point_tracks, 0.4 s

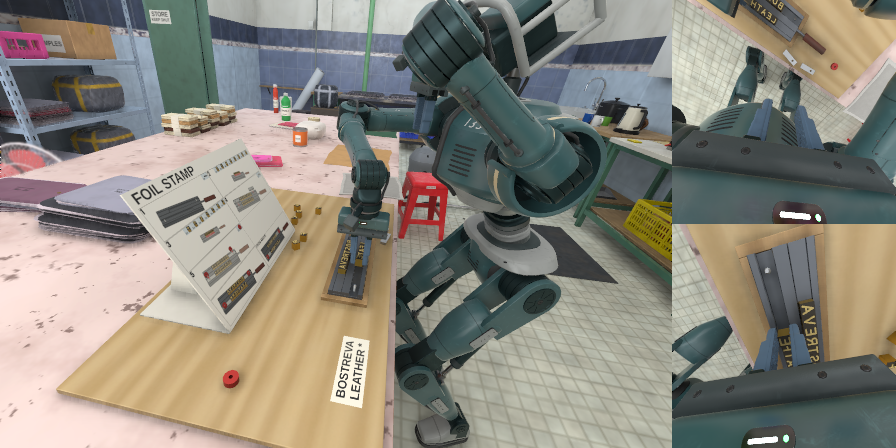R 56 82 724, -7 89 46, -98 -14 14, 17. L 207 -238 734, -6 87 49, -15 -49 86, 32. Base. Camera 480, 6 -87 -48
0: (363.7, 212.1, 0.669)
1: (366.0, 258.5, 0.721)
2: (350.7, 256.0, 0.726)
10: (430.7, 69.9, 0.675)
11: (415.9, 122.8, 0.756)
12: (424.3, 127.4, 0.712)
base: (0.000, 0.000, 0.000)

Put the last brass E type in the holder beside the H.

0: (363.5, 216.6, 0.677)
1: (364.1, 262.0, 0.729)
2: (352.2, 260.0, 0.733)
10: (430.6, 69.9, 0.675)
11: (415.9, 122.9, 0.756)
12: (424.3, 127.4, 0.712)
